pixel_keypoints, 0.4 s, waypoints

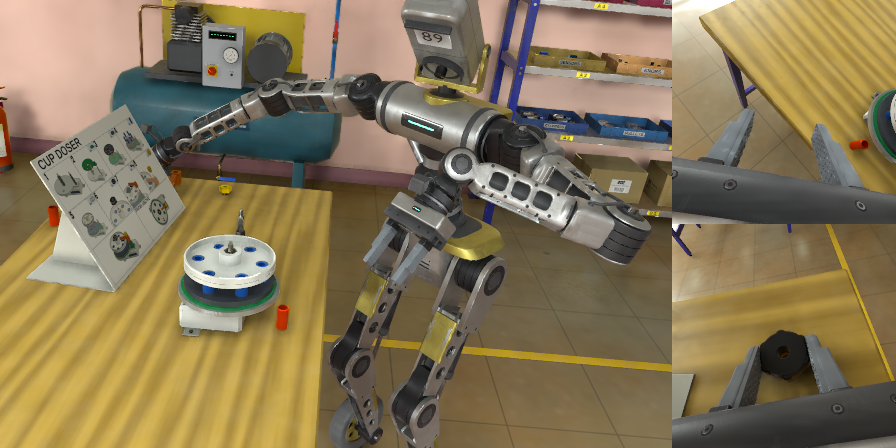R -602 -134 1834, -84 50 21, -5 -45 89, 45. L 82 71 1058, -60 80 -6, -61 -40 69, 60. Base. Camera 761, 9 -89 -44

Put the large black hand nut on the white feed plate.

R324398500289436502294425497 B500500500
